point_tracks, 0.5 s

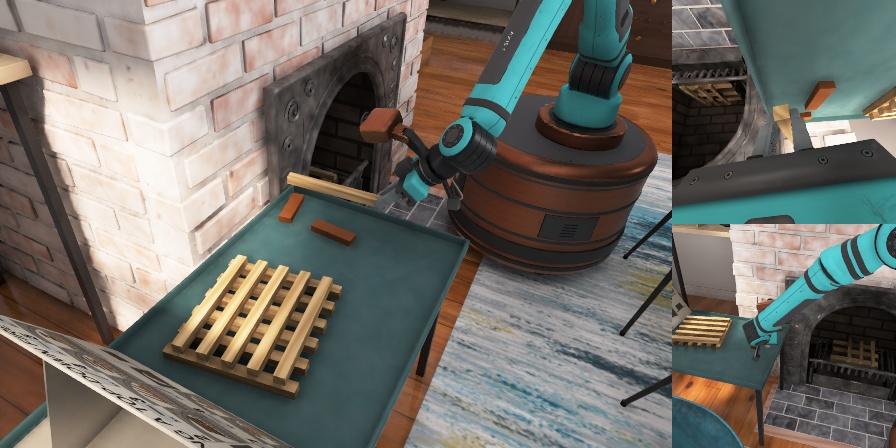R 100 -53 1024, -65 41 64, -31 63 -71, 19. Base. Camera 1100, 3 -80 -60
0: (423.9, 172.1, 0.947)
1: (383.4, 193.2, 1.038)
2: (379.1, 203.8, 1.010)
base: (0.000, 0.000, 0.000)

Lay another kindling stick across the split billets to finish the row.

0: (432.2, 165.4, 1.038)
1: (395.6, 186.0, 1.130)
2: (392.3, 193.5, 1.109)
